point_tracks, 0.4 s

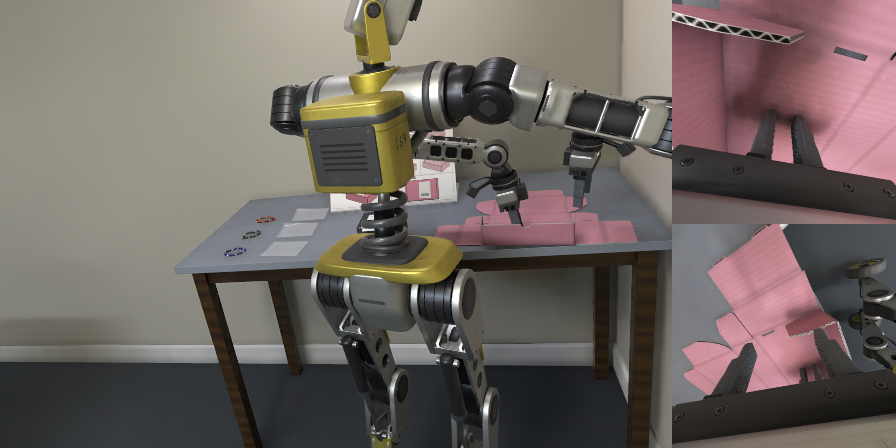R 585 -70 1222, 14 87 48, -55 47 -69, 70. L 472 11 1328, 37 89 27, 33 -39 86, 20. Base. Camera 571, -17 -92 -35
0: (585.9, 146.5, 1.165)
1: (584.9, 185.8, 1.253)
2: (576.5, 202.1, 1.192)
10: (504.7, 185.0, 1.296)
11: (517.9, 224.3, 1.345)
12: (517.5, 230.4, 1.311)
base: (0.000, 0.000, 0.000)

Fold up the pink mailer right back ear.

0: (586.5, 143.6, 1.226)
1: (599.4, 185.9, 1.284)
2: (568.2, 194.3, 1.268)
10: (504.8, 189.8, 1.300)
11: (517.9, 228.9, 1.349)
12: (517.5, 235.1, 1.315)
